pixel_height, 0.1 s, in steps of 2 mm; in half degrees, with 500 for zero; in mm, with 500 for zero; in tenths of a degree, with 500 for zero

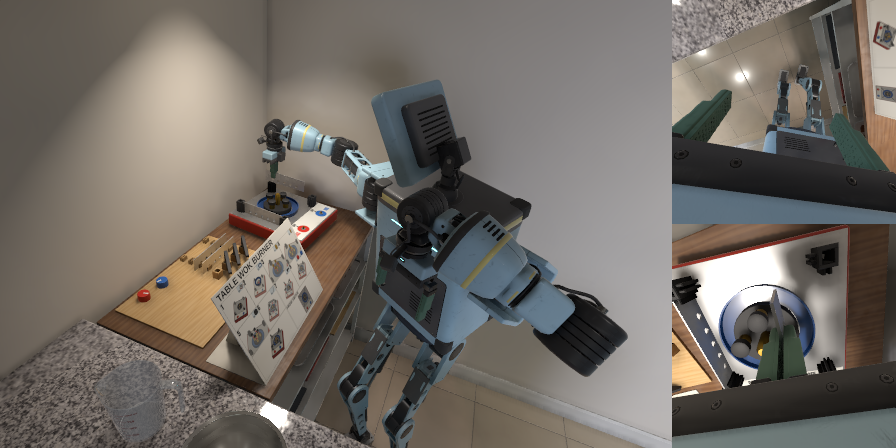R -199 745 1514, 0 100 0, 42 0 91, 3. L 189 537 580, 0 100 0, -58 0 81, 110. Base. Camera 1825, 5 54 84, 99 -10 0

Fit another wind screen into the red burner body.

R273174541500500500498 L399296643500500500500 B468482483
